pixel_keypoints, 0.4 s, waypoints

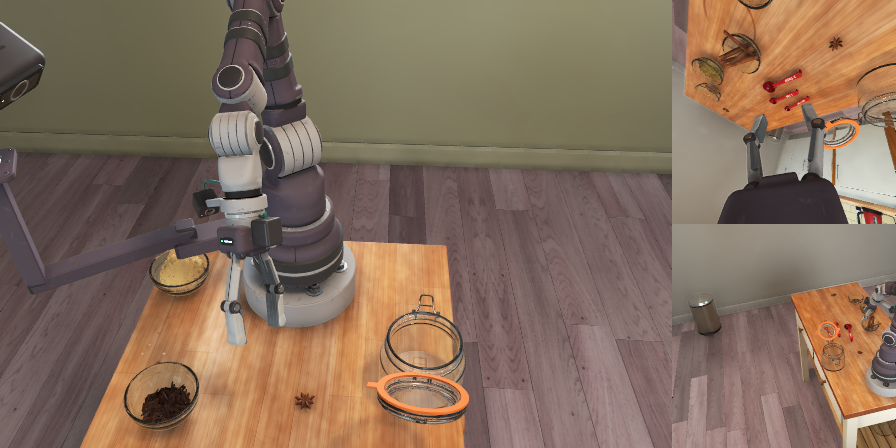R -81 99 603, 8 98 17, 58 -18 79, 46. Camera 647, -2 -78 -62

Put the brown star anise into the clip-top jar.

R398587607421741655449683639
